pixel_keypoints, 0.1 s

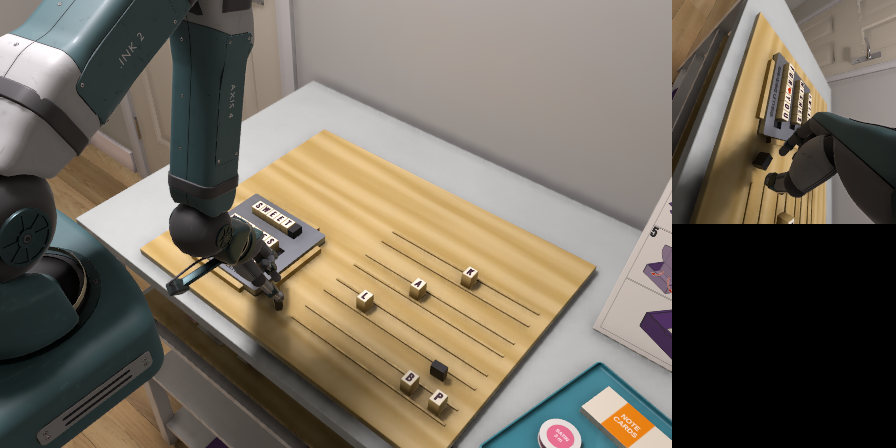R -93 93 1031, 49 69 53, -14 -54 83, 18, tips 15 24 124, 15 70 125, 6 43 74. Base. Camera 1627, -1 -74 -68

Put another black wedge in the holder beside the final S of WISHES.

R392512502440600501437578501t500500500i500500500m500500500
